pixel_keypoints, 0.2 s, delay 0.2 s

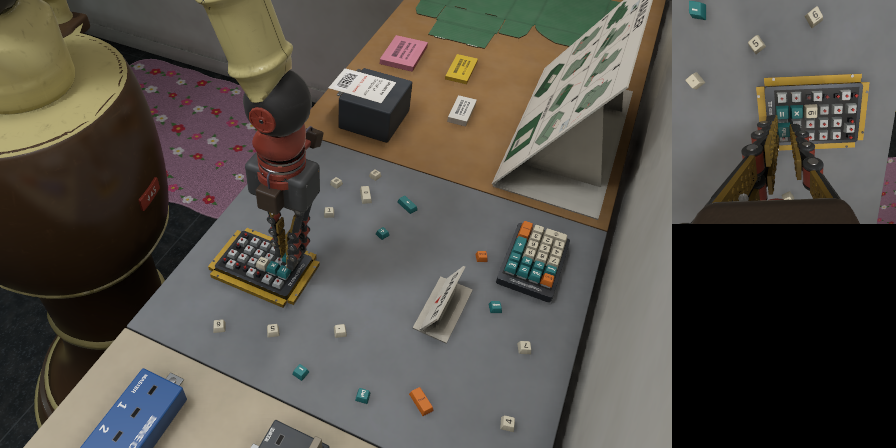R -74 38 938, -1 67 74, -90 -33 29, 14. Base. Camera 779, 0 -67 -74

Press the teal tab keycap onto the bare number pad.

R449462507461547507444537505 B500500500
